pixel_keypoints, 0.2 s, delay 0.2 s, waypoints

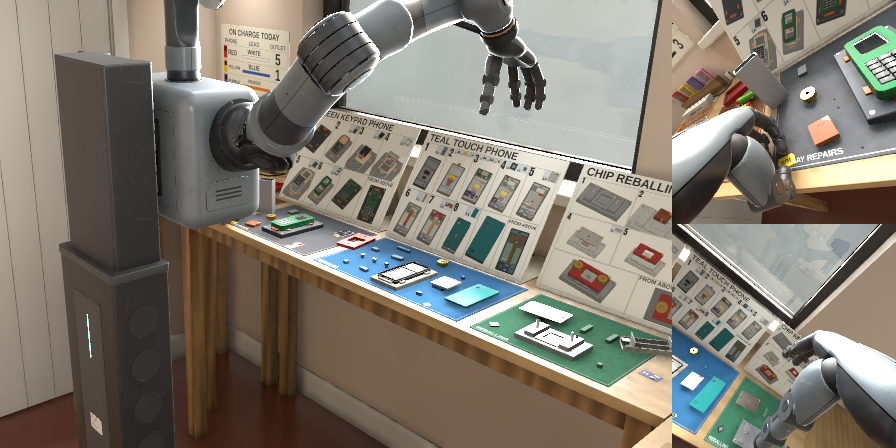R 309 -219 1400, -2 95 32, 73 -20 65, 96, tips 17 -13 122, 29 106 123, 6 107 125, -18 107 121. L -285 -5 2086, -2 95 33, -42 29 -86, 6, tips 17 -30 108, 25 -62 109, 6 -44 75, -13 -40 66. Base. Camera 667, 3 -95 -32

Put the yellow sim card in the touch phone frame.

R672221501647326500684317500 L394433500394497502397495498t500495500i500506500m500500499r500500499
